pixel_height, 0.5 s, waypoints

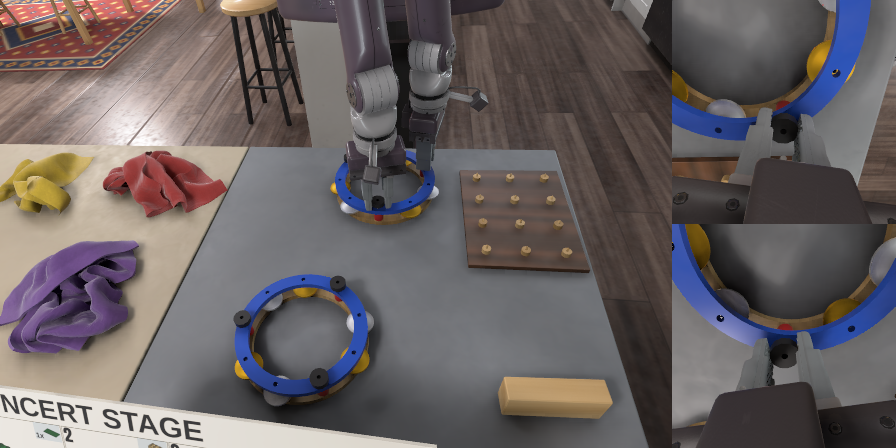R 22 536 581, 0 100 0, 100 0 7, 25. L 126 542 697, 0 100 0, 35 0 94, 23. Base. Camera 592, -7 71 70, 99 10 0

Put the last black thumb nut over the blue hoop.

R377201050500500500488 L424158050500500500490 B500500500
